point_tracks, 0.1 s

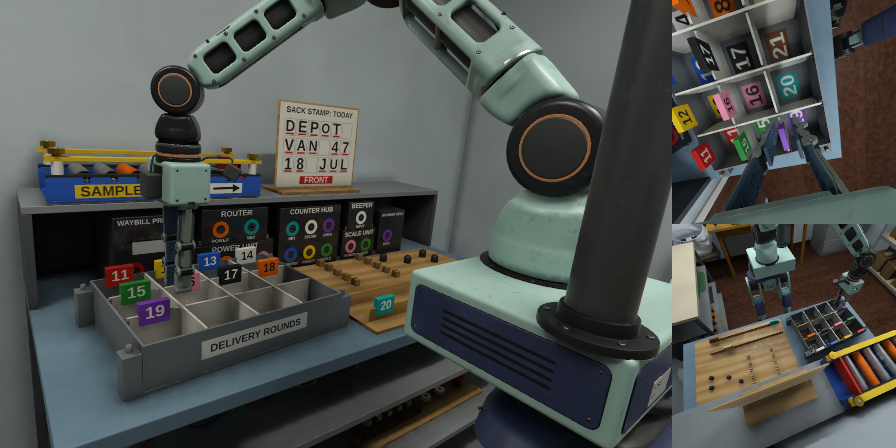R -250 82 677, -9 97 23, 66 23 -72, 27. Base. Camera 1171, 9 -97 -23
0: (177.4, 200.0, 0.650)
1: (171.2, 269.9, 0.694)
2: (183.0, 279.2, 0.660)
base: (0.000, 0.000, 0.000)

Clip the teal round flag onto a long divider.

0: (212.8, 199.3, 0.674)
1: (205.3, 267.0, 0.718)
2: (218.0, 275.7, 0.684)
